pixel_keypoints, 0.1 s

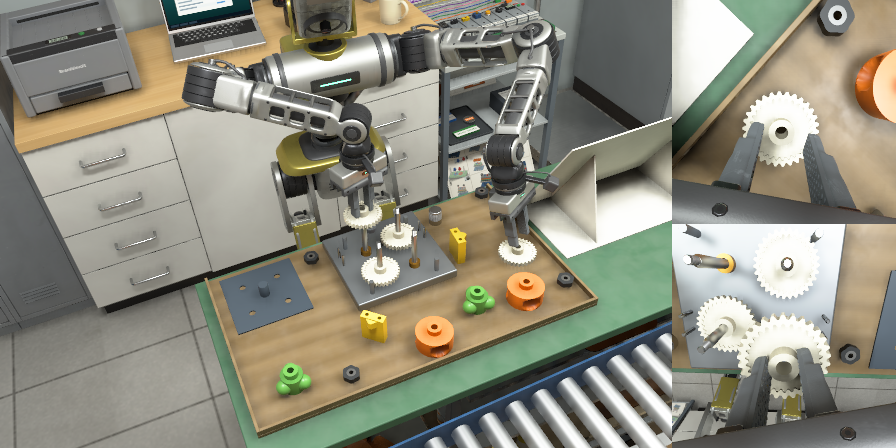R 54 -34 1391, 10 74 66, -80 45 -39, 25. L 392 23 1430, 28 81 52, -62 56 -54, 37. Base. Camera 1065, -9 -74 -66

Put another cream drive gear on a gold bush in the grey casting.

R521414507531476505518487508 L672450505 B500500500
